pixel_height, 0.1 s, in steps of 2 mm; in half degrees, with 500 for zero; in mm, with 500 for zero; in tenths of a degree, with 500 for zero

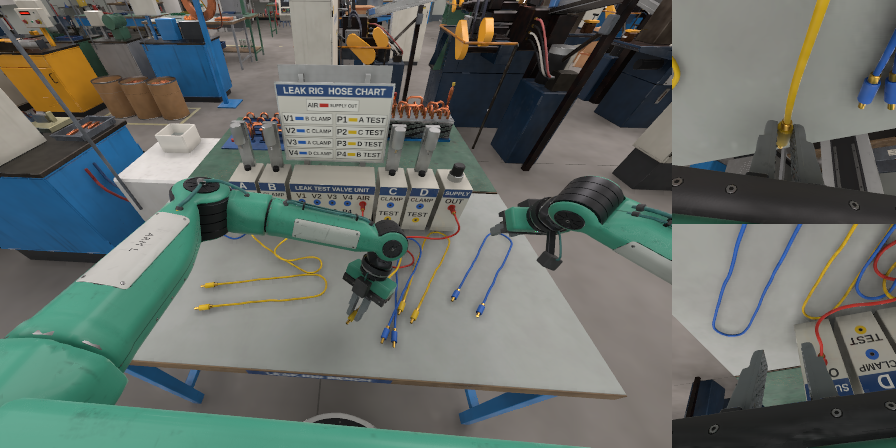R 415 447 415, 3 86 51, -100 0 7, 35. L 46 580 270, -31 88 -36, 75 0 -66, 14. Base. Camera 1461, 0 71 70, 100 0 0

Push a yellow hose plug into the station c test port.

R503230507500500500500 L356308442500485500486 B500500500
